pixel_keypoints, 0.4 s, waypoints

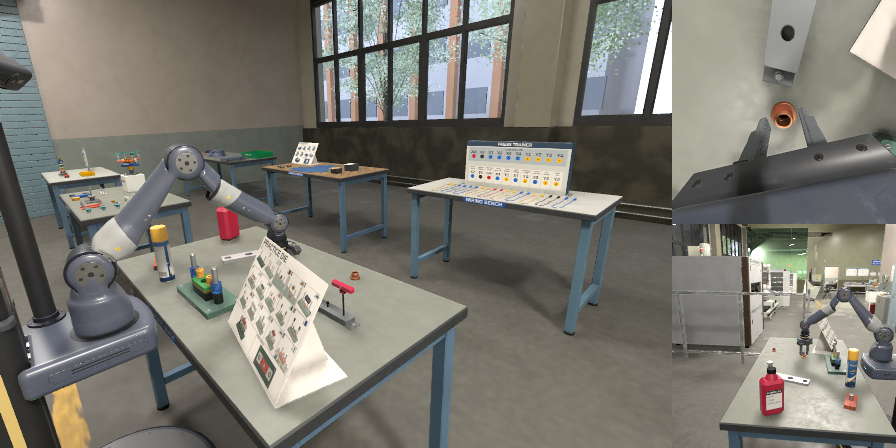R -192 204 1259, 4 96 29, -31 29 -91, 42. Base. Camera 580, -4 -96 -29

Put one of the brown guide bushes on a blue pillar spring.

R442543503 B500500500
